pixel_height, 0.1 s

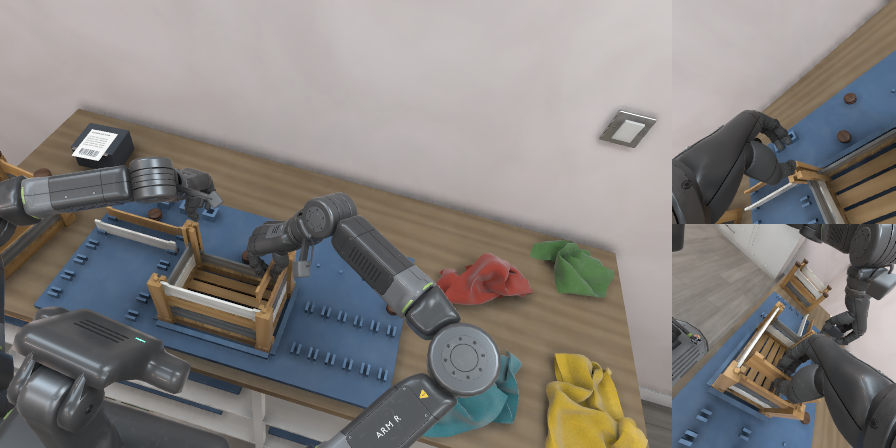R -46 775 505, 2 100 0, -97 1 24, 2, tips 15 37 124, 23 55 126, 6 53 126, -10 42 56, -22 42 51. L -208 783 655, -3 100 3, -27 2 -96, 23, tips 15 -28 124, 24 -66 125, 6 -65 125, -10 -41 65, -21 -39 58. Base. Camera 1003, 9 77 63, 99 -11 0

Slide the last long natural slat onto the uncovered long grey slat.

R237260228501499501498t500510497i499495498m500494497r500500500l500500500 L176198219499500499501t500500500i500500500m500500500r500500501l500500501 B500500500
